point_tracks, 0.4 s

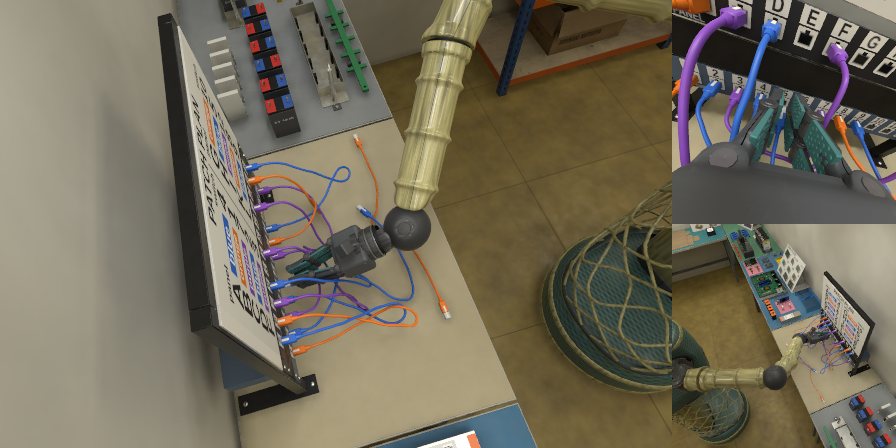R -70 101 873, -87 41 27, -25 -85 47, 13. Base. Camera 1757, -12 -46 -88
0: (353.2, 250.0, 0.841)
1: (301.7, 281.3, 0.866)
2: (298.2, 266.6, 0.881)
base: (0.000, 0.000, 0.000)

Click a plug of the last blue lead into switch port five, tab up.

0: (352.7, 250.7, 0.840)
1: (300.5, 279.2, 0.868)
2: (298.3, 270.1, 0.877)
